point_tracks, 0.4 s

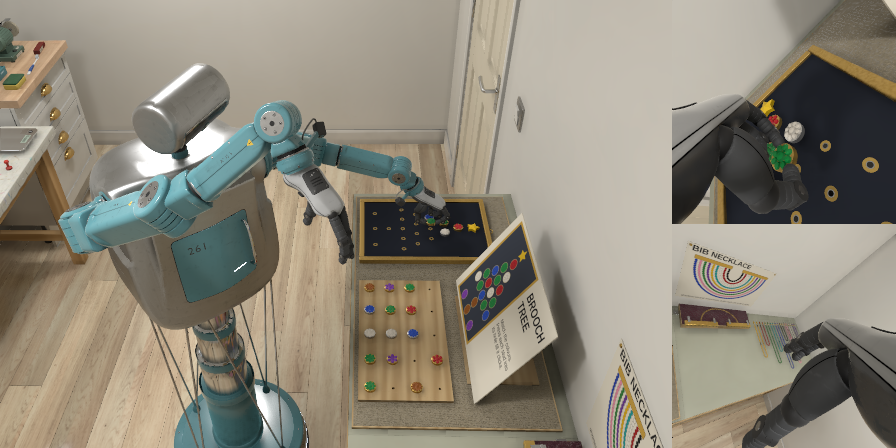R -16 22 1146, 2 75 66, 61 51 -61, 96, tips 15 -12 123, 21 106 124, 4 106 125. L 300 0 2030, 3 76 65, -100 -1 5, 14, tips 17 -26 107, 17 -66 108, 7 -44 63. Base. Camera 1386, -3 -76 -65
0: (323.6, 181.8, 1.067)
1: (306.9, 219.0, 1.181)
2: (346.1, 253.0, 1.110)
3: (0.015, -0.012, 0.123)
4: (0.021, 0.106, 0.124)
5: (0.004, 0.106, 0.125)
10: (432.8, 193.1, 1.952)
11: (424.6, 223.1, 2.031)
12: (435.5, 223.2, 2.029)
13: (0.017, -0.026, 0.107)
14: (0.017, -0.066, 0.108)
15: (0.007, -0.044, 0.063)
base: (0.000, 0.000, 0.000)

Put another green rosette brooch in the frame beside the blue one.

0: (323.5, 181.9, 1.067)
1: (306.8, 219.1, 1.181)
2: (346.0, 253.1, 1.110)
10: (432.9, 191.7, 1.959)
11: (427.1, 221.5, 2.038)
12: (433.4, 221.5, 2.037)
13: (0.017, -0.030, 0.105)
14: (0.018, -0.060, 0.106)
